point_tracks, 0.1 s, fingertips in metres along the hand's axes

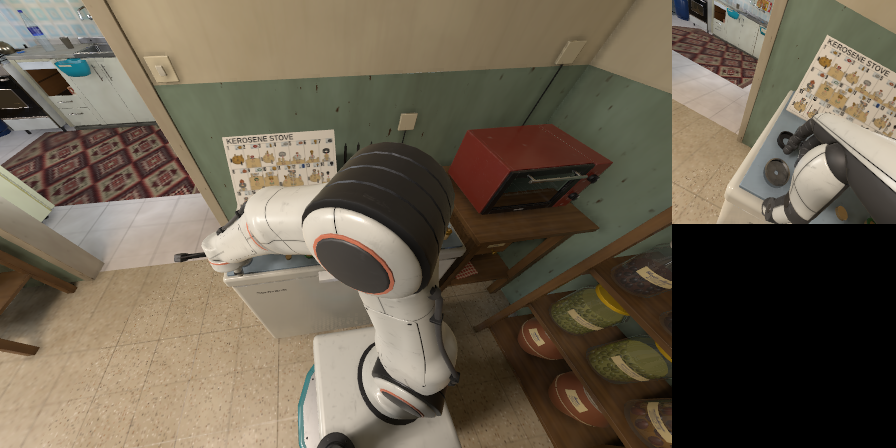R -321 114 762, -17 63 75, -14 -77 62, 57, tips 21 13 177, 21 120 178, 9 62 106, -14 57 94, -31 55 85. Base. Head -8 50. Camera 708, 0 -64 -77
0: (235.1, 235.5, 0.672)
1: (239.5, 266.4, 0.739)
2: (242.1, 246.9, 0.786)
3 thumb: (0.021, 0.013, 0.177)
4 index: (0.021, 0.120, 0.178)
5 middle: (0.009, 0.062, 0.106)
6 ring: (-0.014, 0.057, 0.094)
7 little: (-0.031, 0.055, 0.085)
base: (0.000, 0.000, 0.000)
head: (-0.141, 0.872)

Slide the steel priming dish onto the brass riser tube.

0: (235.6, 236.6, 0.676)
1: (239.9, 267.2, 0.743)
2: (242.5, 247.7, 0.791)
4 index: (0.022, 0.120, 0.178)
5 middle: (0.009, 0.062, 0.105)
6 ring: (-0.015, 0.057, 0.094)
7 little: (-0.030, 0.055, 0.085)
